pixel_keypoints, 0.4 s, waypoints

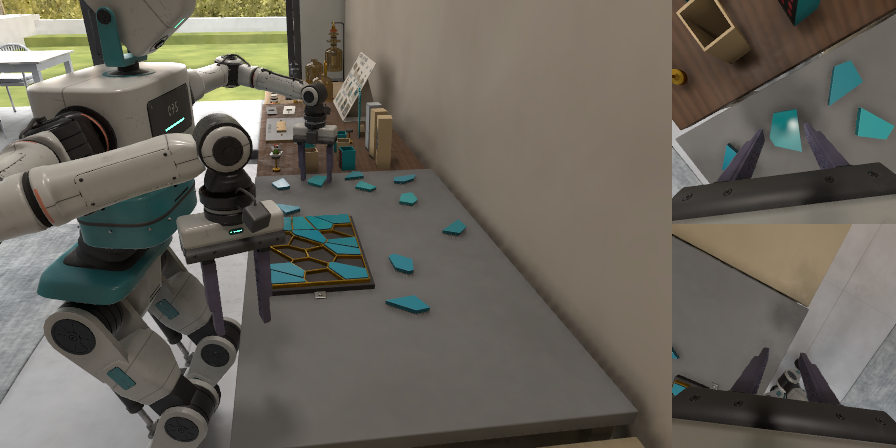R -135 135 683, 0 89 45, -90 19 -38, 55. L -63 -148 1512, 0 89 45, 97 10 -21, 73. Base. Camera 568, 0 -89 -45

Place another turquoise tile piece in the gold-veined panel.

L479375500490431502469428498 B500500500
